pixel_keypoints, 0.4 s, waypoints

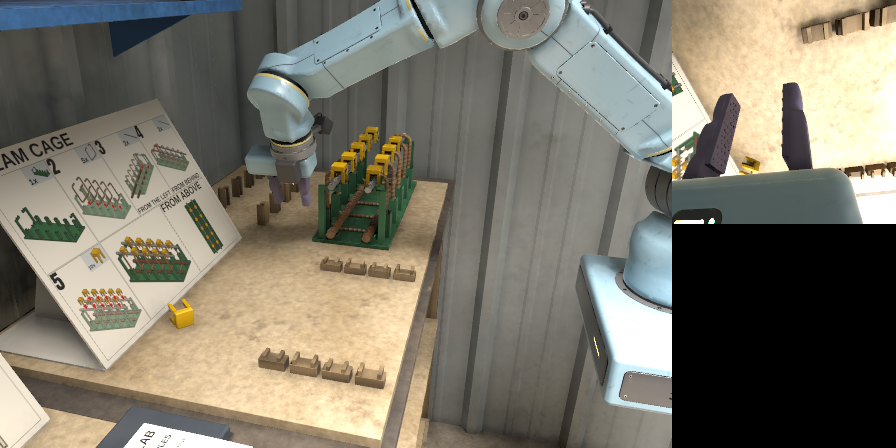R -54 -43 910, 11 76 64, 96 9 -27, 37. Base. Camera 468, 0 -92 -39

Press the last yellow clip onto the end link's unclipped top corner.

R418444394404530407441529430
